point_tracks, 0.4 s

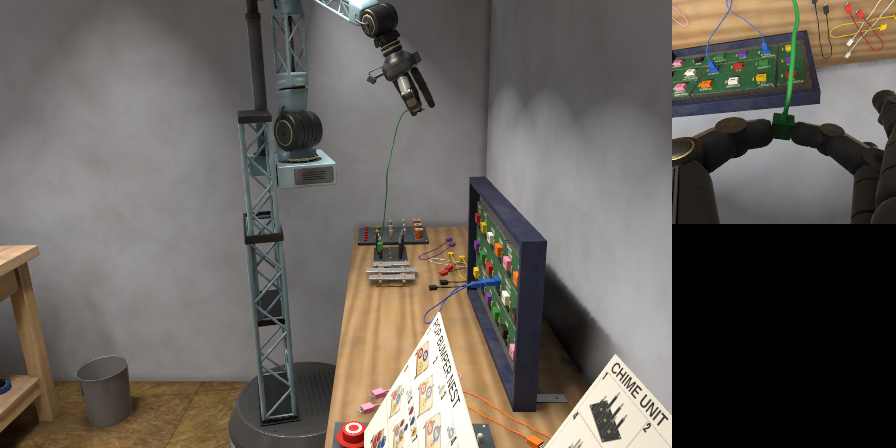R 243 -341 1597, 43 89 16, 26 -30 92, 14, tips 0 -21 158, 30 94 176, 0 16 160, -30 95 176. Base. Camera 753, -5 -96 -28
0: (400.4, 70.2, 1.577)
1: (416.1, 108.7, 1.582)
2: (417.5, 107.5, 1.613)
3: (0.000, -0.021, 0.158)
4: (0.030, 0.094, 0.176)
5: (0.000, 0.016, 0.160)
6: (-0.030, 0.095, 0.176)
base: (0.000, 0.000, 0.000)

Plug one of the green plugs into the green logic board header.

0: (399.8, 70.6, 1.574)
1: (415.6, 109.0, 1.585)
2: (416.5, 108.3, 1.603)
3: (0.000, -0.011, 0.153)
5: (0.000, 0.001, 0.153)
base: (0.000, 0.000, -0.001)
